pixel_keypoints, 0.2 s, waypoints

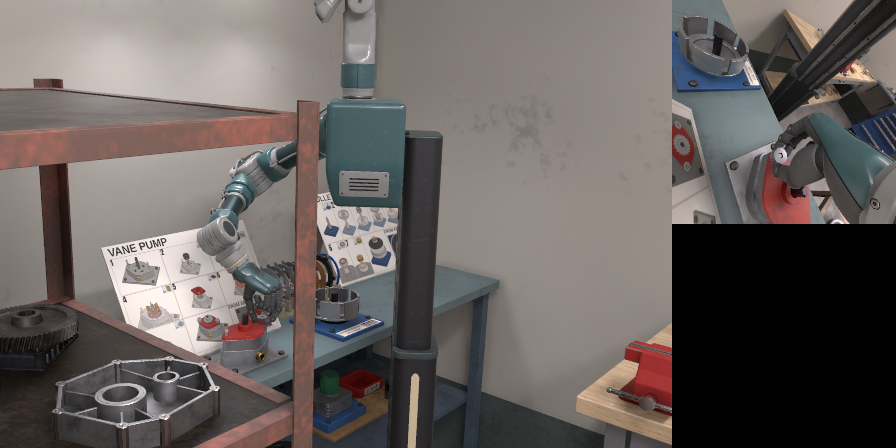R -173 219 1731, -4 97 23, 100 5 -5, 16, tips 15 29 124, 25 61 126, 6 59 125, -10 40 64, -21 39 58. Base. Camera 706, 3 -97 -23

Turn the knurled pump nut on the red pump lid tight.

R426565501422636503430638499t503521493i497487495m499493496r500500497l501500497 B500500500
